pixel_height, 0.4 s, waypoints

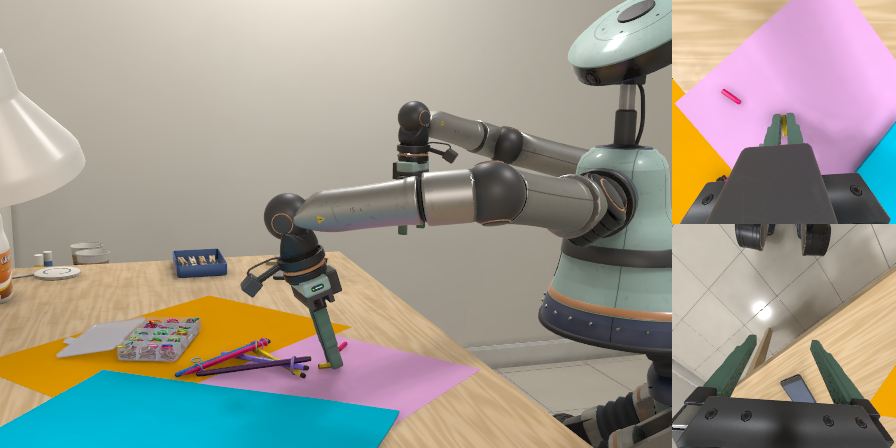R 162 293 1641, 0 100 0, -50 0 -87, 80. L -3 400 1119, 28 95 11, 34 0 -94, 8. Camera 417, 0 17 98, 100 0 0

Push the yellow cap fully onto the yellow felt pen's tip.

L329327057500465500492
